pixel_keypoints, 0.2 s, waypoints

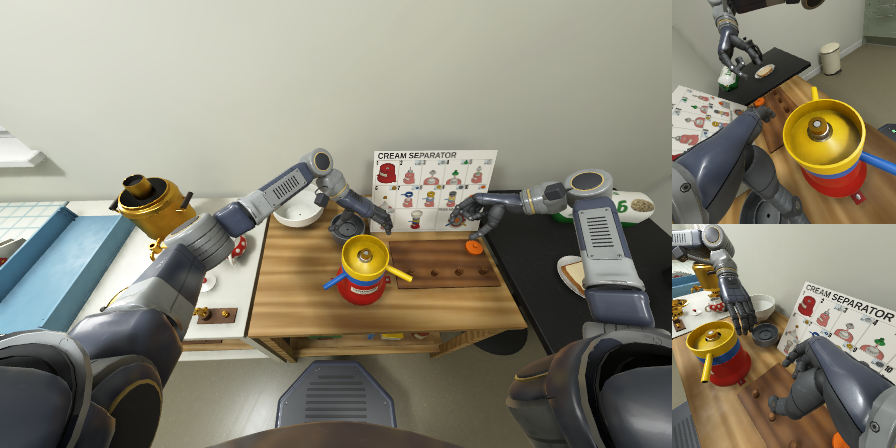R 341 8 601, -49 74 46, -52 -67 53, 32, tips 15 14 124, 15 79 125, 6 44 74, -10 40 66, -21 39 60. L 69 28 656, 4 77 63, -99 -4 10, 96, tips 15 36 107, 21 -129 107, 4 -130 109, -13 -130 105, -30 -123 86. Base. Head 0 52. Camera 713, 0 -61 -79

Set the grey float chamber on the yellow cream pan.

R662449500632511504618494497t500500500m500500500r500500500l500500500 L521455529502511507540504536t500500500i500500500m500500500r500499500l500499498 B500500500 E501500
